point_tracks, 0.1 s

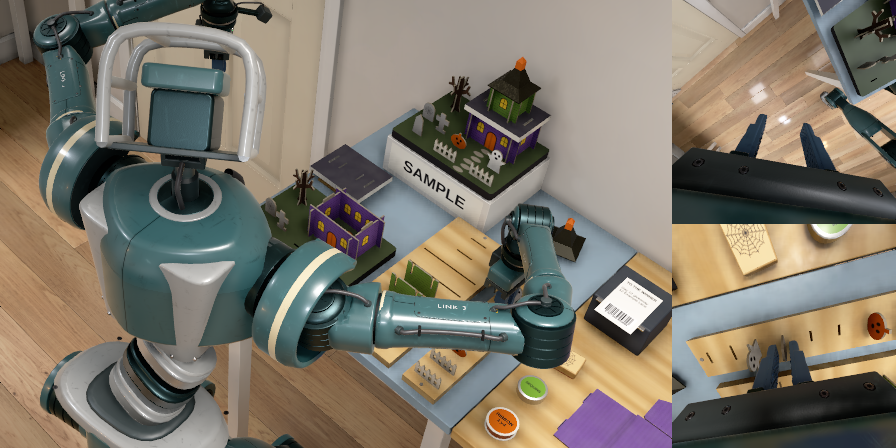R 304 145 1709, -9 70 71, -69 47 -55, 16. L -229 -294 1845, -9 71 70, -1 70 -71, 48. Base. Camera 1320, 9 -70 -71
0: (517.8, 258.3, 1.624)
1: (508.5, 297.7, 1.719)
2: (496.6, 307.9, 1.699)
10: (218.3, 20.7, 1.761)
11: (216.6, 83.5, 1.821)
12: (219.9, 63.1, 1.869)
base: (0.000, 0.000, 0.000)

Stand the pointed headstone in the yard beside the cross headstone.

0: (518.0, 258.0, 1.623)
1: (506.0, 299.6, 1.714)
2: (499.4, 305.3, 1.703)
10: (218.3, 20.7, 1.761)
11: (216.6, 83.6, 1.821)
12: (220.0, 63.1, 1.869)
